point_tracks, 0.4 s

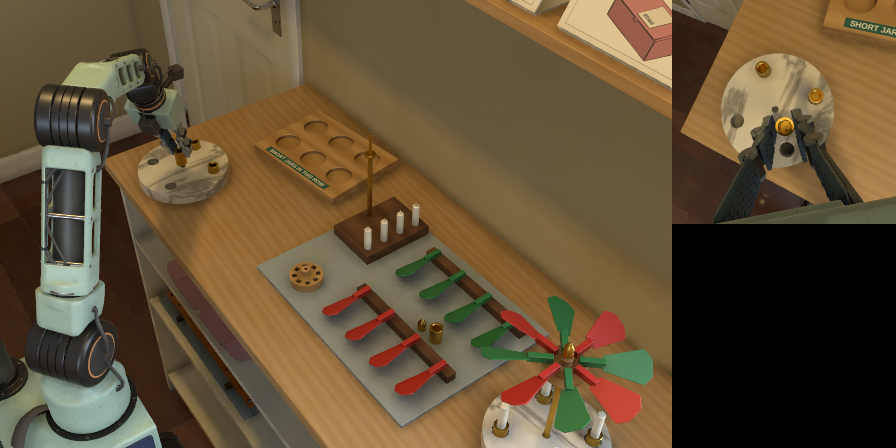R -334 -165 1768, 13 42 90, 96 18 -22, 23. Base. Camera 2019, -2 -75 -67
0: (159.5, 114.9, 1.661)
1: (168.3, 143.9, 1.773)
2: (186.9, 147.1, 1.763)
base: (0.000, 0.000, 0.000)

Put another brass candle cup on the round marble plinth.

0: (131.7, 110.5, 1.712)
1: (146.6, 139.4, 1.822)
2: (155.0, 140.8, 1.817)
